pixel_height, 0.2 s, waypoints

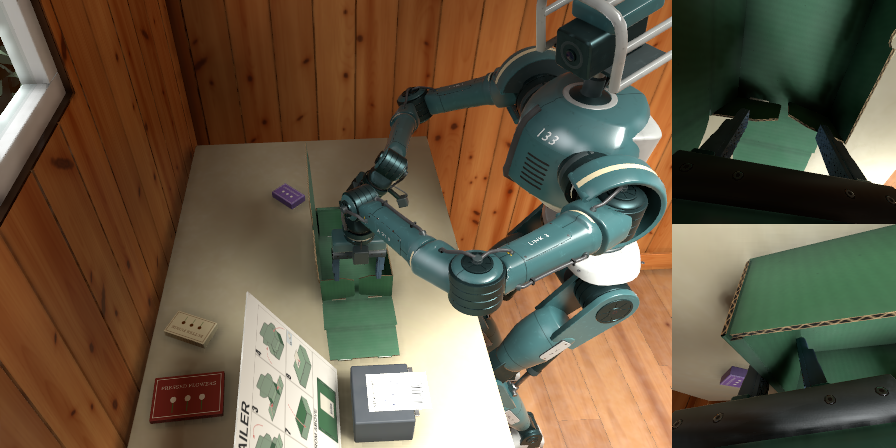R 10 980 1057, -49 87 6, 7 11 -99, 30. L 31 938 836, -2 100 1, 100 2 8, 81. Base. Camera 1023, -1 69 73, 100 2 0

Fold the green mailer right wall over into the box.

R344222019507499511491 L357278069499500498501 B500500500
